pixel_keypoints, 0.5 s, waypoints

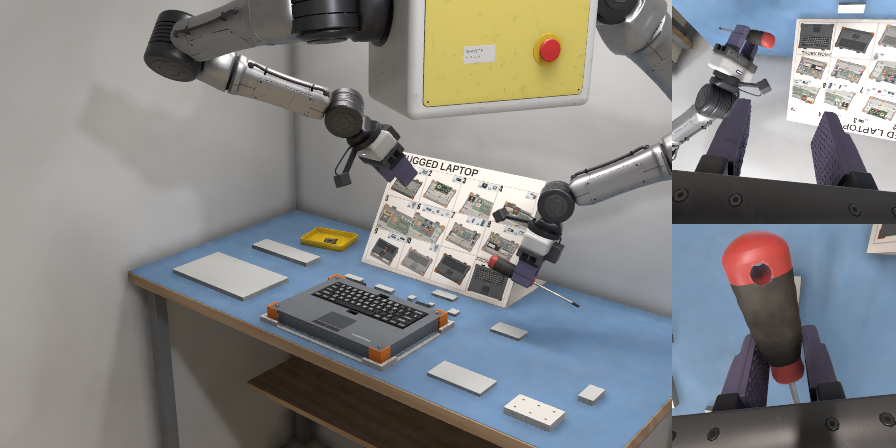R 390 109 1727, -29 88 36, 47 -20 86, 30. L 125 -99 1646, 63 64 45, -44 -19 88, 52. Base. Camera 829, -1 -94 -34

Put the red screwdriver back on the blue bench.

R735557509725637517731633499 L525362500553420500571427500 B500500500
